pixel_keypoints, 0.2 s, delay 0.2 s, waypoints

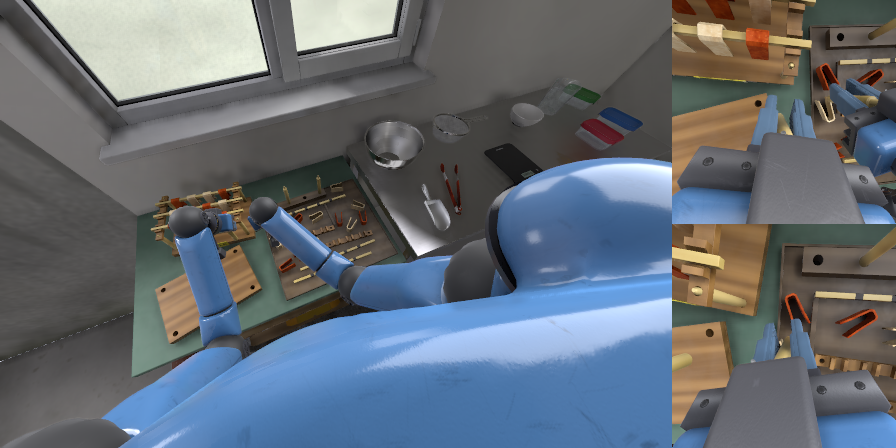R -261 -8 825, -28 13 95, 80 -51 31, 18. L -352 8 738, -6 6 100, 98 -16 7, 18. Base. Camera 827, 0 -51 -86

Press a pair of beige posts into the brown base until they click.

R400512469402517477407513470 L342534470369530474362532475 B500500500
